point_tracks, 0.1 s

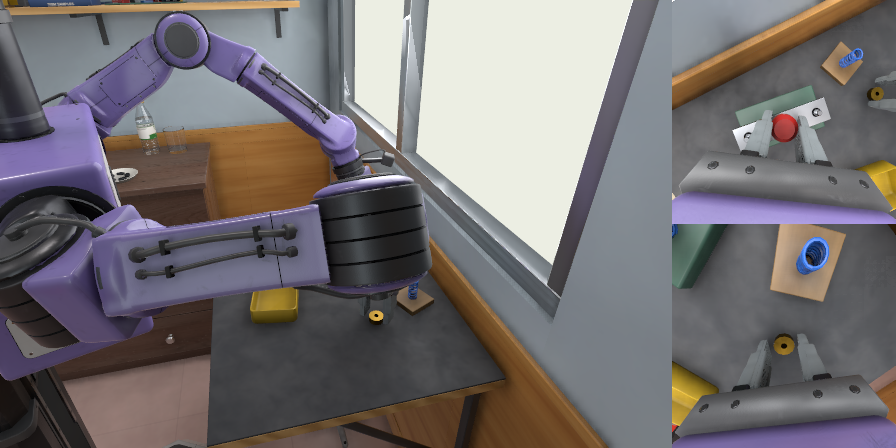R 78 167 775, 2 87 50, 86 24 -45, 38. L 78 0 921, 36 88 32, -41 46 -79, 33. Base. Camera 558, -2 -87 -50
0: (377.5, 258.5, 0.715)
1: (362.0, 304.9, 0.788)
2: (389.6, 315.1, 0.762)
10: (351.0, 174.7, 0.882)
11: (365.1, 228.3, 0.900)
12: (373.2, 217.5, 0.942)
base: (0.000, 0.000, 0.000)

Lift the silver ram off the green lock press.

0: (374.7, 253.9, 0.696)
1: (362.7, 296.7, 0.781)
2: (390.6, 306.7, 0.754)
10: (350.9, 174.6, 0.882)
11: (365.8, 227.1, 0.904)
12: (372.3, 218.5, 0.937)
